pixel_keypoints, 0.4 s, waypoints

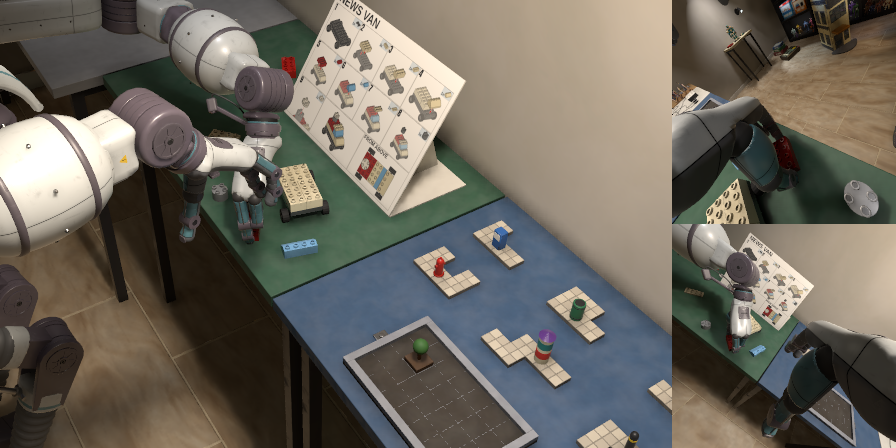R -166 -20 1290, -2 74 67, 75 -44 49, 119, tips 21 -14 152, 30 130 154, 6 130 155. L -161 -4 1607, -2 73 68, 3 -68 73, 36, tips 22 -19 153, 21 -96 155, 9 -55 88. Camera 1103, 2 -74 -67

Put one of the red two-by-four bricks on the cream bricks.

R385385500t500500500i500500500 L411400485414464483414486489t502476496i503526495m500500493
